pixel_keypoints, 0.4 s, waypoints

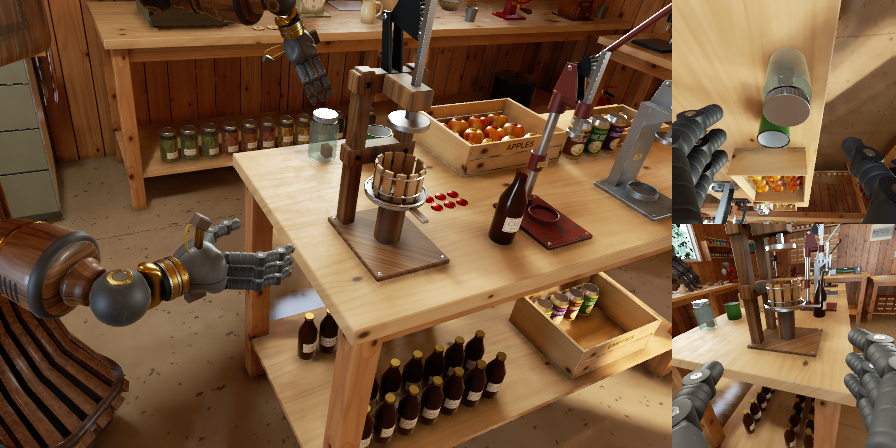R -129 32 859, 67 -28 68, 72 45 -52, 111, tips 0 -65 145, 23 64 147, 0 64 147, -23 64 147. L -57 -356 1364, 31 70 64, -30 -57 77, 105, tips 0 62 145, 23 -61 147, 0 -60 147, -23 -60 147. Camera 694, 10 -82 -56

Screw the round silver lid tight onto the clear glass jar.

R358566499395500501448559498t500500500i500499500m500499500r500499500 L457228494469278497483305492t500500500i500500500m500500500r500500500
